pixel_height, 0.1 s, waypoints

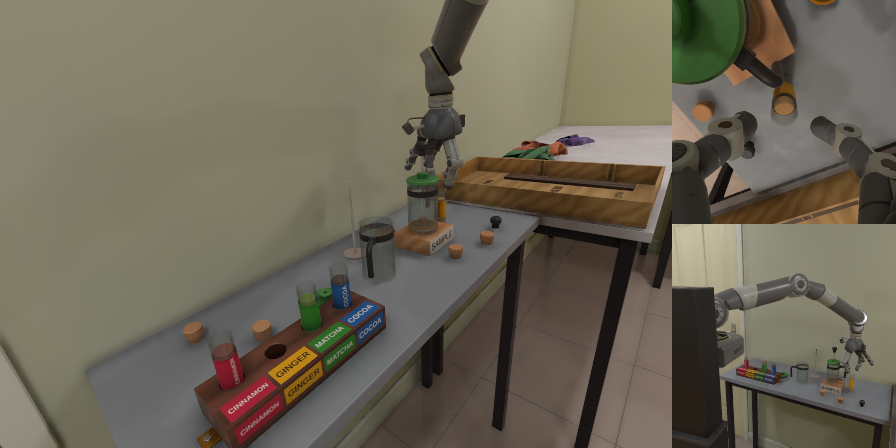R 251 236 867, 0 100 0, -26 0 97, 49, tips 0 -37 176, 30 125 157, 0 35 178, -30 125 157. Base. Camera 382, -4 36 93, 99 10 0

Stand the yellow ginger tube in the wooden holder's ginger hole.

R439177144500500500499t500500500i500500500m500499500r500499501 B500500501
